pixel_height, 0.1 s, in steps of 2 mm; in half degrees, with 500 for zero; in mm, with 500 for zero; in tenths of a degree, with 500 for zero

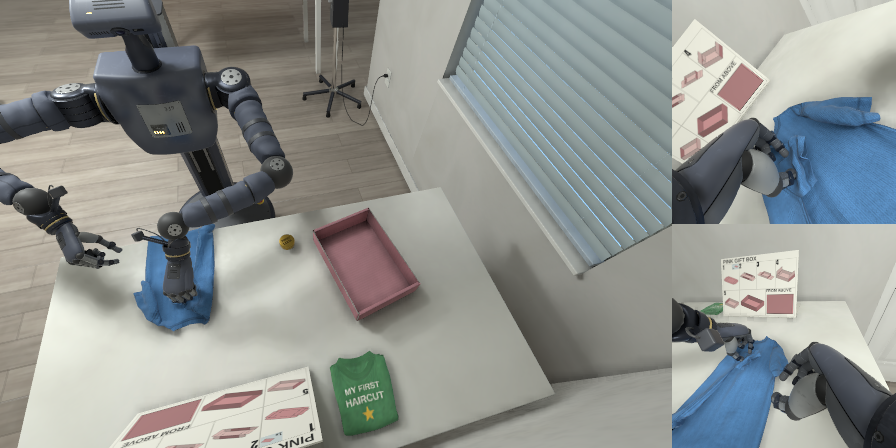R -576 796 377, 66 74 10, 18 -3 -98, 10, tips 15 29 124, 16 64 125, 7 44 74, -10 40 66, -22 39 59. L -390 876 299, 7 100 -4, 6 3 100, 9, tips 15 -29 124, 15 -64 125, 7 -43 74, -10 -40 66, -22 -39 60. Base. Camera 1677, 4 85 53, 100 -5 0

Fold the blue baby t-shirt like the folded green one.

R114254441500500500499t500499500i500500500m500500500r500500500l500500500 L182292400500500500501t501501500i500499500m500500500r500500500l500500500 B500500500
